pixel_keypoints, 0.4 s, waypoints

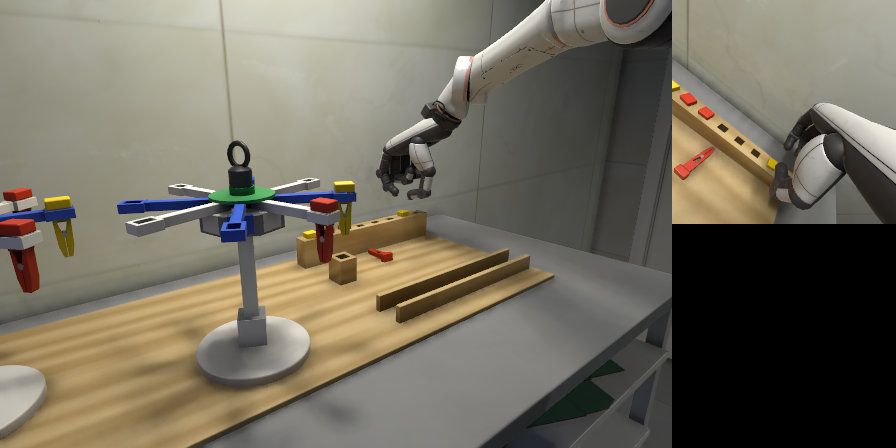R 156 -59 970, -1 95 30, -66 -23 71, 14, tips 25 42 154, 24 92 156, 9 62 105, -14 57 94, -30 56 84. Base. Camera 329, -2 -96 -29

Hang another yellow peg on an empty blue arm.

R569400507574480504560474509t500501500i500498500m500500500r500500499l500500500 B500500500
